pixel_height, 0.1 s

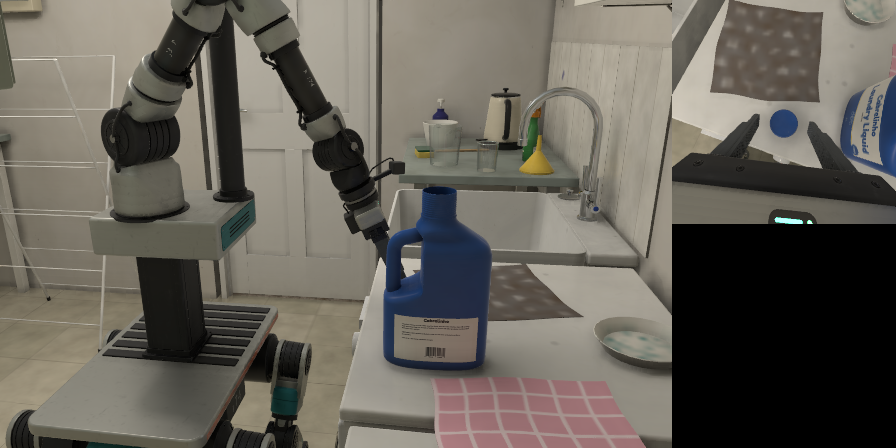R 115 440 1012, 42 91 1, 4 0 -100, 90. Camera 504, -1 31 95, 100 2 0

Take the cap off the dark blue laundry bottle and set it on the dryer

R392247123500500500500
